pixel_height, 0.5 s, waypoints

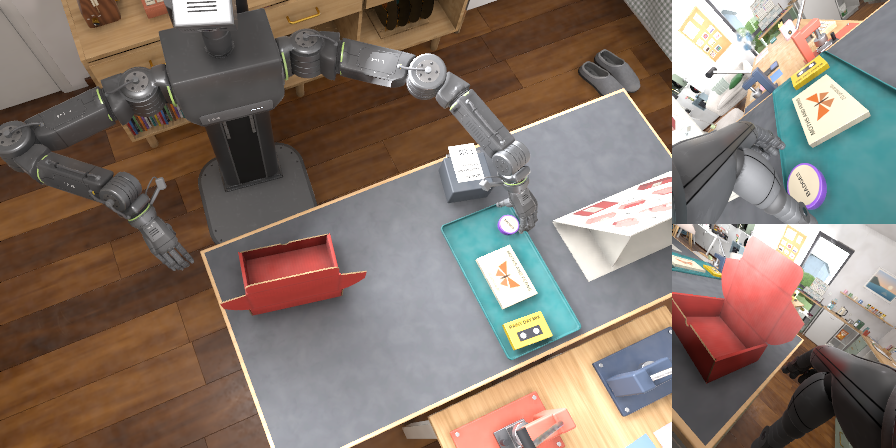R -346 1279 433, 23 97 -2, 55 -15 -82, 79, tips 12 -7 104, 18 84 106, 4 85 106, -10 86 102, -23 85 87. L 510 1367 557, 0 100 0, -60 0 80, 79, tips 13 8 104, 17 -84 105, 3 -84 105, -10 -84 102, -23 -84 88. Base. Camera 1440, 2 93 36, 100 -3 0

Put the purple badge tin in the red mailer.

R179246161500500500501i500501500m499501500r500500500l500500500 L511216072500500500497t500497500i500500500m500499500r500500500l500499500 B500500500
